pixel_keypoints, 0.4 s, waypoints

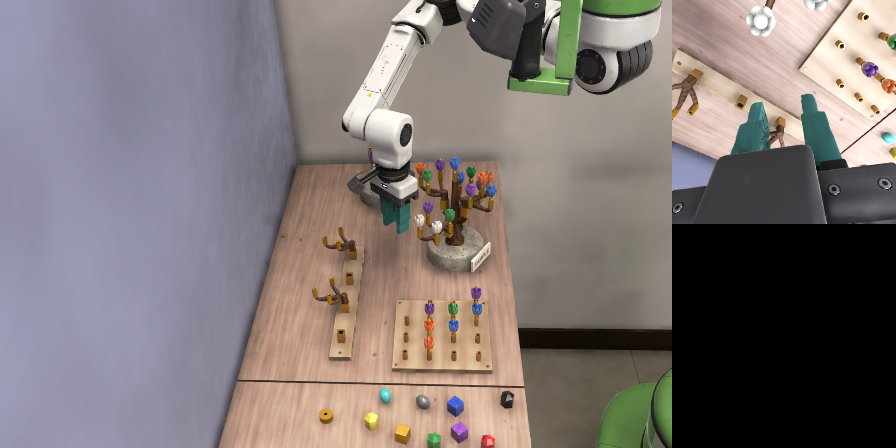R 128 -4 1561, 10 79 60, 63 42 -65, 32. Base. Camera 1149, -10 -79 -60

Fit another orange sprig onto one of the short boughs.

R562456487553523483576530492 B500500500
